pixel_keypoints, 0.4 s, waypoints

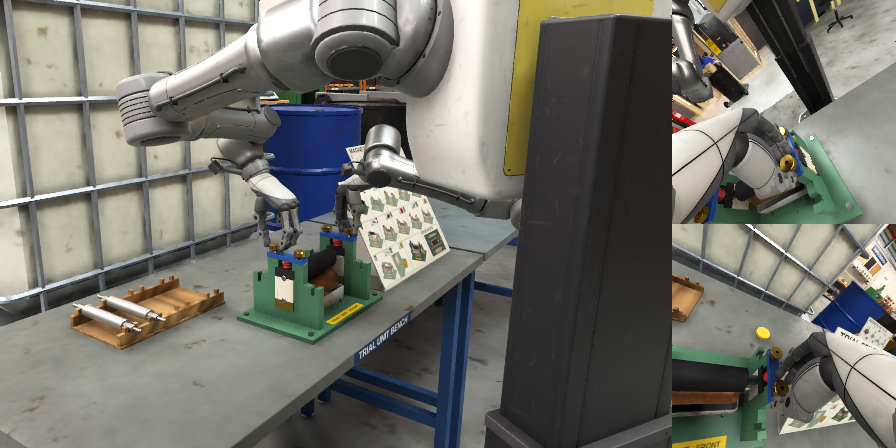R 32 9 1346, -1 97 26, -48 -23 85, 26, tips 15 29 134, 26 72 135, 7 71 135, -11 43 68. L -131 40 1218, -4 96 26, -88 -16 46, 25, tips 15 -30 134, 25 -72 135, 7 -71 135, -11 -44 68. Base. Camera 539, 2 -97 -26

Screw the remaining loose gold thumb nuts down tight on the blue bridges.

R514430500523505511501503488t500501500i500500500m500500500r500500503 L438445500427527483449525517t500500500i500500500m501500500r500500502 B500500500
